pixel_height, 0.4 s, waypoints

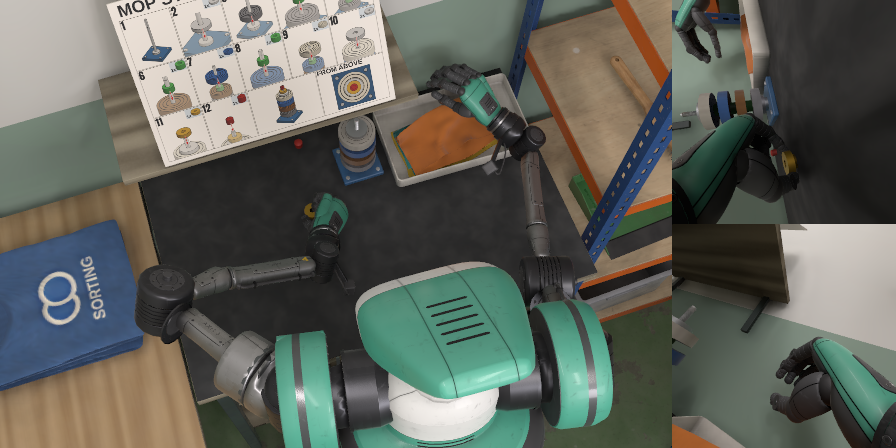R 146 1575 1012, -78 34 53, -24 -94 24, 20, tips 15 29 124, 21 64 125, 4 65 125, -12 64 122, -28 67 109. L -113 1691 788, -55 65 53, -69 0 -72, 15, tips 15 -25 124, 16 -66 125, 7 -45 63, -10 -42 57, -22 -41 51. Base. Camera 1709, -4 91 41, 100 4 0

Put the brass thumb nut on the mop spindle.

R434088134t500500500i500500500m500500500r500500500l500500500 L313202059500500500485t501482495i502517494m500499499r500500500l500499500 B500500500
